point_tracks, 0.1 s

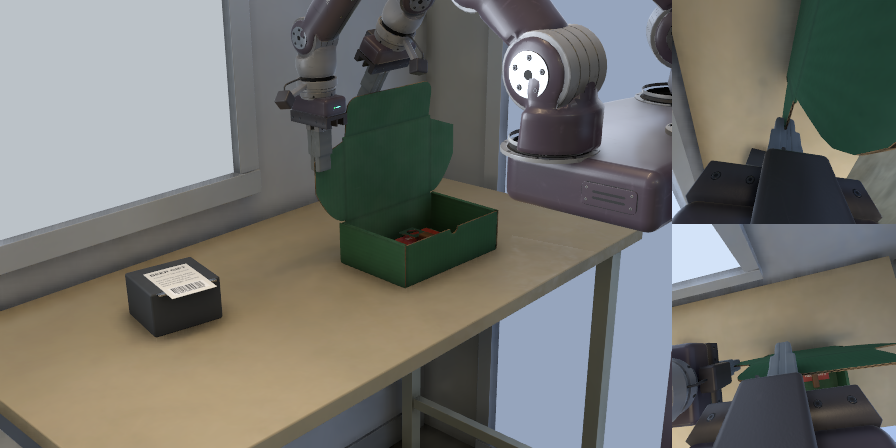R 56 -235 1615, -32 69 65, 73 -26 64, 0. L -27 -107 1557, 4 93 35, 68 24 -70, 2. Base. Camera 1426, -3 -94 -35
0: (389.6, 40.1, 1.537)
1: (361.8, 95.1, 1.609)
2: (369.6, 93.3, 1.621)
10: (316.6, 95.0, 1.515)
11: (324.0, 163.4, 1.550)
12: (315.7, 161.1, 1.565)
base: (0.000, 0.000, 0.000)

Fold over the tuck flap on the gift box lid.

0: (395.7, 38.6, 1.524)
1: (367.7, 94.1, 1.596)
2: (375.5, 92.3, 1.609)
10: (316.7, 95.1, 1.514)
11: (323.6, 163.4, 1.550)
12: (316.1, 161.2, 1.564)
